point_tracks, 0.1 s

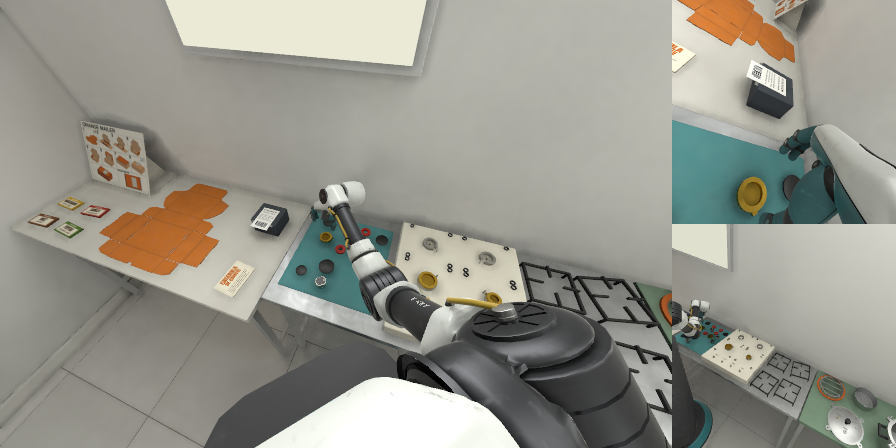R -46 -5 866, 0 65 76, -78 -47 41, 73, tips 15 3 124, 24 91 126, 6 91 126, -10 40 66, -21 39 59. Base. Head -26 49. Camera 760, 0 -66 -75
0: (321.8, 198.9, 0.775)
1: (332.5, 227.5, 0.847)
2: (314.2, 216.2, 0.885)
3: (0.015, 0.003, 0.124)
4: (0.024, 0.091, 0.126)
5: (0.006, 0.091, 0.126)
6: (-0.010, 0.040, 0.066)
7: (-0.021, 0.039, 0.059)
base: (0.000, 0.000, 0.000)
head: (-0.451, 0.851)

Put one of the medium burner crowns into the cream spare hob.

0: (322.5, 198.8, 0.776)
1: (333.1, 227.4, 0.848)
2: (314.8, 216.0, 0.886)
7: (-0.021, 0.039, 0.060)
base: (0.000, 0.001, 0.000)
